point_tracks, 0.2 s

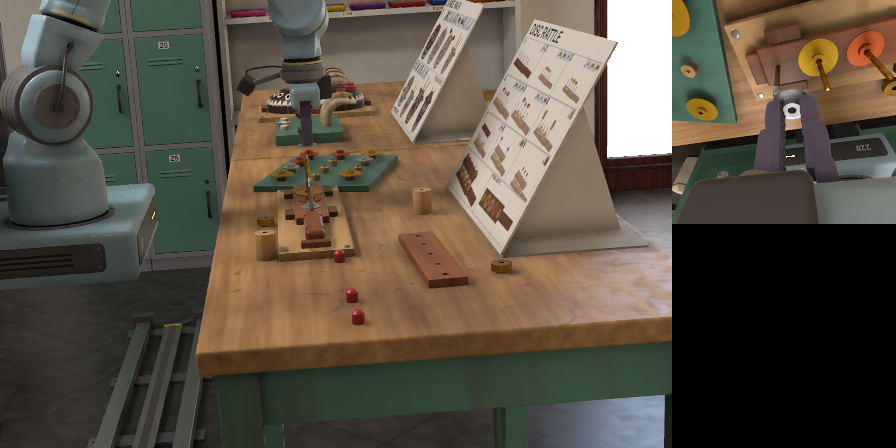R -46 -139 1773, 6 97 25, 6 24 -97, 12. Base. Camera 405, -6 -97 -25
0: (300.9, 59.0, 1.744)
1: (305.7, 133.3, 1.789)
2: (306.4, 136.7, 1.758)
base: (0.000, 0.000, 0.000)

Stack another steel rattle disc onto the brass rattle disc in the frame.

0: (298.8, 64.0, 1.720)
1: (303.8, 139.9, 1.759)
2: (304.2, 142.1, 1.740)
